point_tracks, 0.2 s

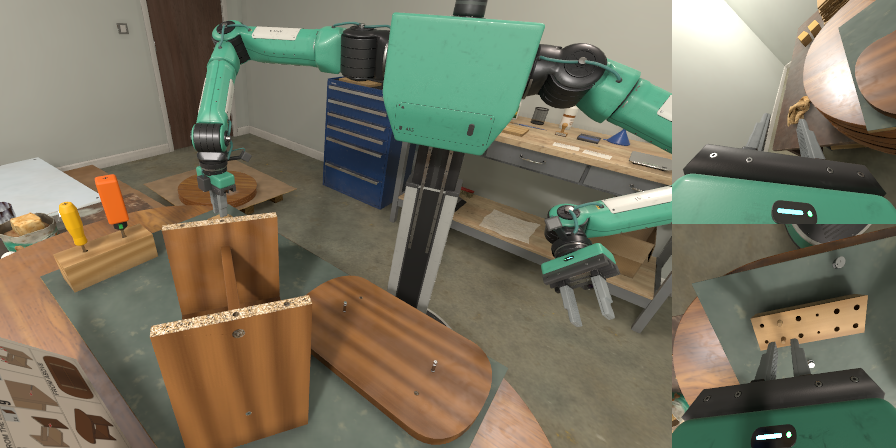R -326 -38 982, -5 85 53, 75 38 -54, 20. L 436 155 599, -22 73 -65, -56 45 70, 40. Base. Camera 772, 6 -85 -53
0: (213.7, 169.8, 0.919)
1: (215.2, 206.8, 0.993)
2: (223.3, 212.0, 0.971)
10: (573.7, 258.0, 0.677)
11: (571.3, 318.1, 0.620)
12: (608.7, 308.8, 0.578)
base: (0.000, 0.000, 0.000)

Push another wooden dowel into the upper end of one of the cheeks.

0: (213.0, 169.8, 0.918)
1: (214.5, 206.8, 0.993)
2: (222.8, 212.0, 0.971)
10: (573.7, 258.0, 0.677)
11: (571.4, 318.1, 0.620)
12: (608.7, 308.7, 0.579)
base: (0.000, 0.000, 0.001)
